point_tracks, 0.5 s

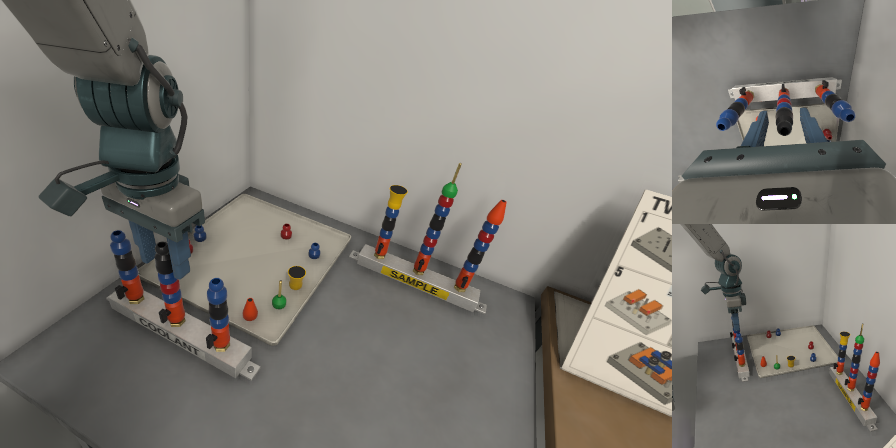R -229 48 477, -14 79 60, -90 -35 26, 46. Base. Camera 1335, 14 -79 -60
0: (147.9, 182.3, 0.405)
1: (183.2, 268.5, 0.469)
2: (145.2, 250.0, 0.486)
base: (0.000, 0.000, 0.000)

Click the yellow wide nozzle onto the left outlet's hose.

0: (152.8, 139.7, 0.382)
1: (189.7, 236.0, 0.446)
2: (148.6, 218.4, 0.462)
